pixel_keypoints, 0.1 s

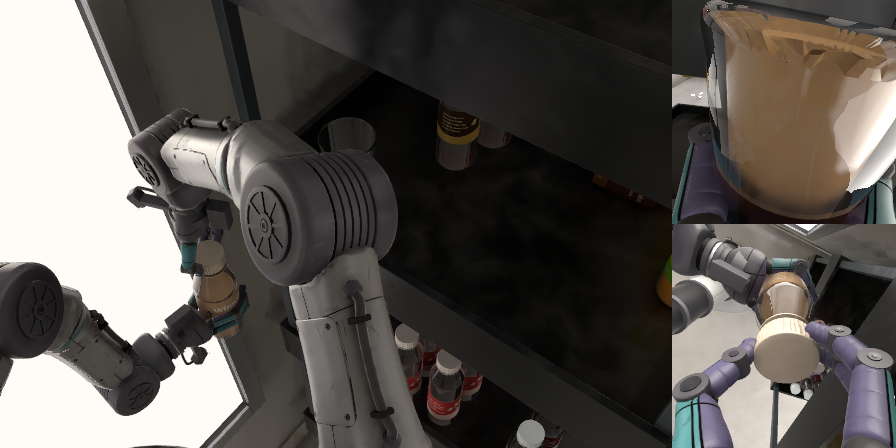R -149 35 764, 1 60 80, 20 -79 58, 26, tips 0 -19 95, 8 17 96, -8 21 96. L -125 82 859, 70 -58 41, -71 -52 47, 12, tips 0 15 93, 8 -7 93, -8 -9 93. Camera 1771, -7 -62 -78

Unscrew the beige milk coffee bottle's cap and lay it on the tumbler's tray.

R348444497370563503366530492t500534477i500474487m500468484 L325687501396588497406601504t500471478i500515494m500516494
